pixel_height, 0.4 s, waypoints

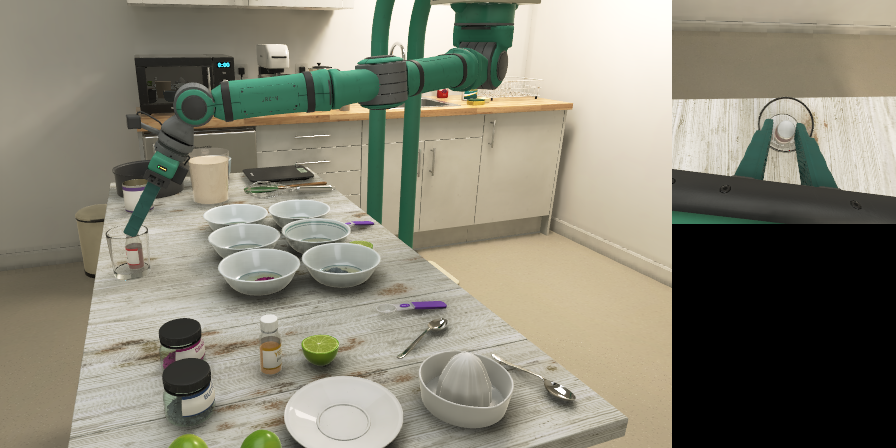R -402 364 992, -49 87 -9, -17 0 98, 31. Camera 468, 0 34 94, 100 -1 0

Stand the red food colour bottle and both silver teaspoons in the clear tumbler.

R133220114500499500500
